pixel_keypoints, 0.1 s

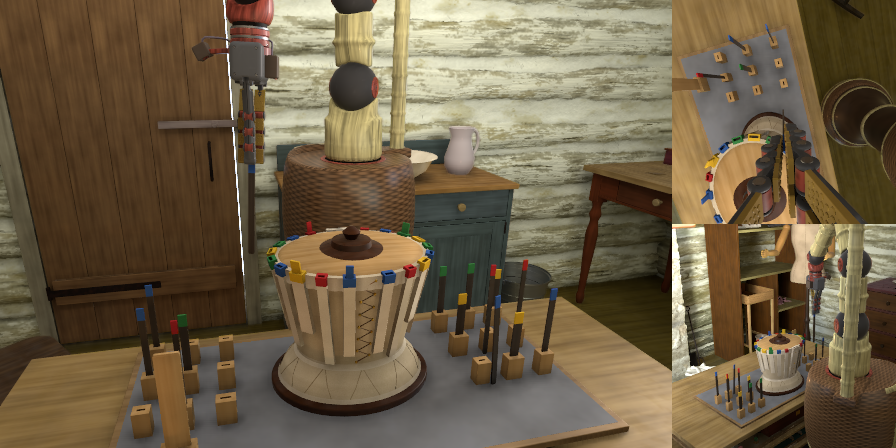R -149 -123 803, -4 96 27, -2 -27 96, 2. Base. Camera 551, 0 -95 -32

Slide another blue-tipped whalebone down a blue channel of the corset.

R431246493429355493431355487 B500500500
